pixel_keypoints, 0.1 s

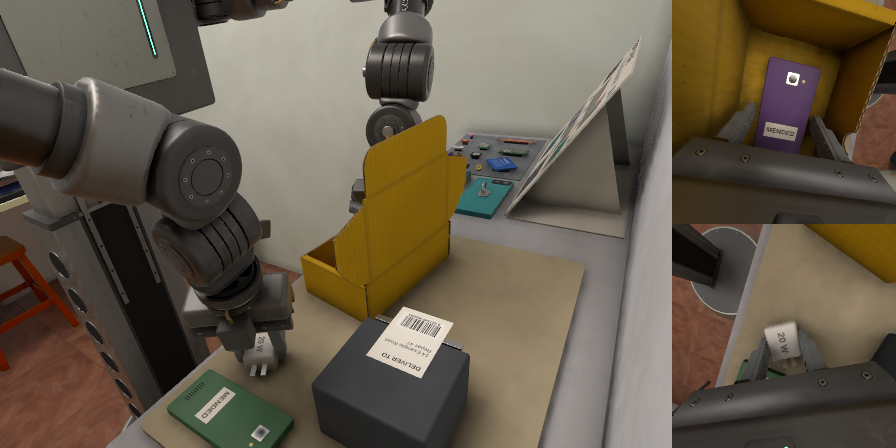R -95 158 519, 11 72 69, 99 -10 -5, 39. L 70 61 657, -7 95 31, -71 -26 65, 76. Base. Camera 404, -11 -87 -48

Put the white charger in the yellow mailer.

R398596497404684497444679498 L550443497 B500500500
